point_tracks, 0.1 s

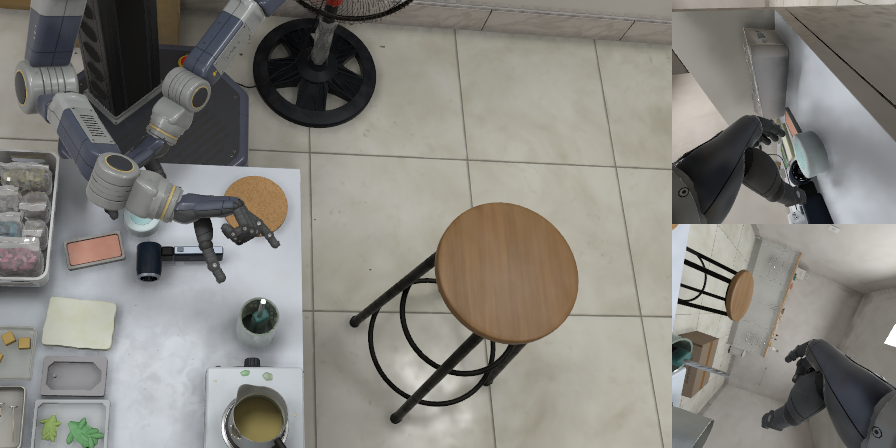R -141 53 1343, 52 85 9, 82 -52 24, 59, tips 15 -4 124, 15 97 125, 6 43 74, -10 40 66, -22 39 60. L -366 -32 1594, 10 96 24, 96 -16 23, 86, tips 15 4 124, 21 -97 126, 4 -97 125, -12 -98 122, -28 -98 106. Camera 1560, 16 -37 -91
0: (205.4, 191.6, 1.332)
1: (224.4, 269.7, 1.333)
2: (266.6, 243.1, 1.353)
3: (0.015, -0.004, 0.124)
4: (0.015, 0.097, 0.125)
5: (0.006, 0.043, 0.074)
6: (-0.010, 0.040, 0.066)
7: (-0.022, 0.039, 0.060)
10: (130.0, 142.9, 1.564)
11: (168.5, 201.6, 1.606)
12: (111.4, 210.3, 1.581)
13: (0.015, 0.004, 0.124)
14: (0.021, -0.097, 0.126)
15: (0.004, -0.097, 0.125)
16: (-0.012, -0.098, 0.122)
17: (-0.028, -0.098, 0.106)

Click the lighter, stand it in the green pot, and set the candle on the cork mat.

3: (0.016, -0.004, 0.124)
7: (-0.021, 0.039, 0.060)
10: (130.5, 147.3, 1.581)
11: (168.7, 205.3, 1.623)
12: (112.1, 214.0, 1.598)
15: (0.004, -0.098, 0.125)
